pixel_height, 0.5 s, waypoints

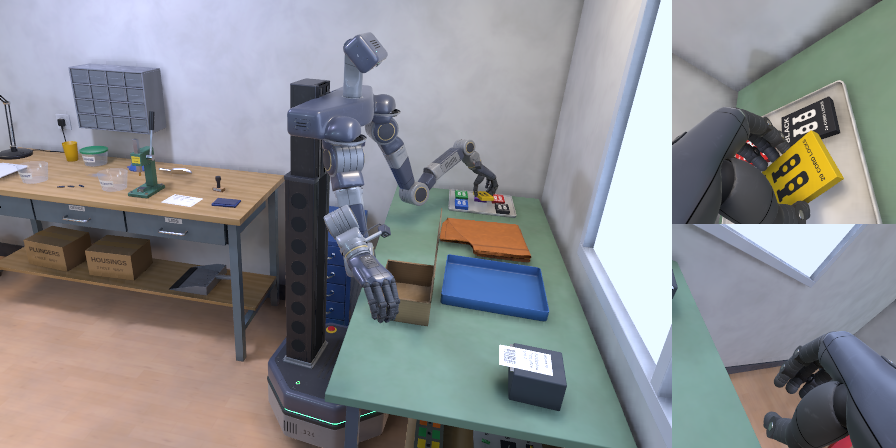R 130 643 948, 17 94 -30, 47 -34 -82, 27, tips 15 27 124, 21 68 125, 4 70 125, -12 70 122, -27 72 109. L 657 742 2012, 1 100 9, -99 2 -13, 49, tips 16 -15 124, 21 -79 125, 4 -79 125, -12 -76 122, -28 -75 109. Base. Camera 816, 1 41 91, 100 -3 0

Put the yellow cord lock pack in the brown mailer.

R383312172500500500504t500496501i500502500m500500501r500500500l500500500 L474195091500534496485t501484498i500509498m500506499r500503499l500500500 B500500500
